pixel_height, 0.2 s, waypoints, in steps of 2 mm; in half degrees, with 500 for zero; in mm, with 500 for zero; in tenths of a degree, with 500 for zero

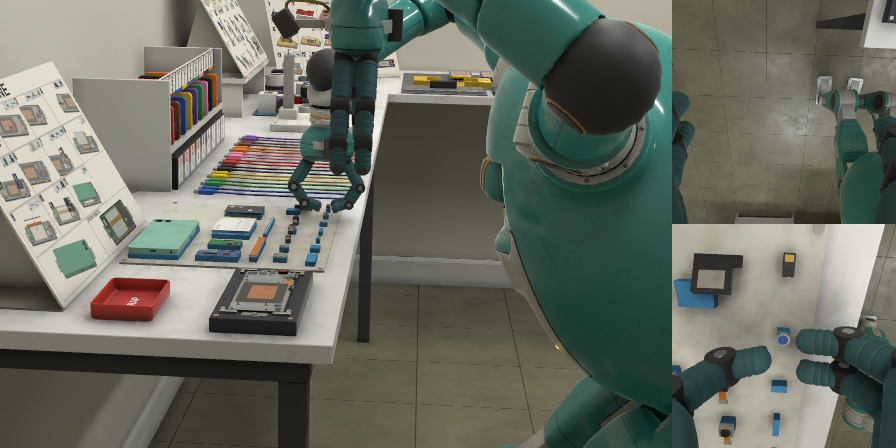R -7 471 1816, 0 100 1, 100 -1 5, 15, tips 0 -17 130, 12 15 131, -12 15 131. L 24 213 1088, 0 100 0, 9 0 100, 126, tips 0 75 145, 12 -74 147, -12 -74 147. Base. Camera 1251, 1 26 96, 100 -2 0

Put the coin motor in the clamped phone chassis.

R325212388500500500501t500499500i500500500m500500500 L355142519 B500500500
